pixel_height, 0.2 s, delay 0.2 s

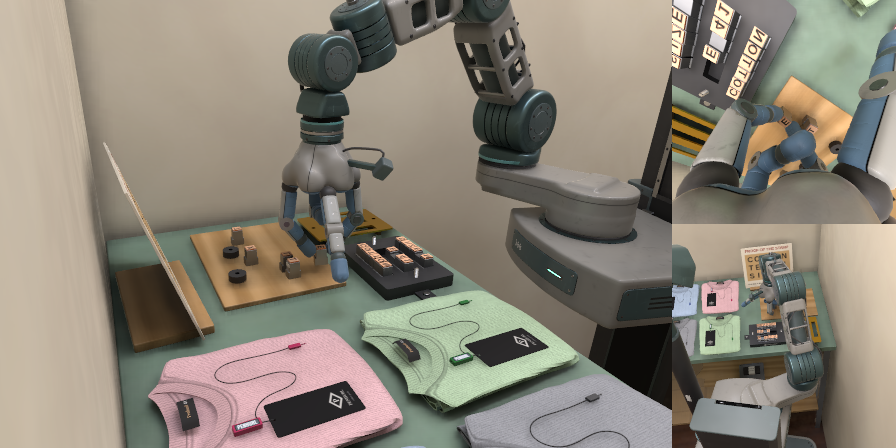R -16 304 668, 0 100 0, -97 0 -22, 13, tips 0 -16 157, 126 0 136, 0 16 157, 23 0 98. Base. Camera 353, 1 37 93, 100 -2 0

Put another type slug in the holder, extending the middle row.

R330225079500496498487t500502499i500500500m500496498r500500500 B500500500
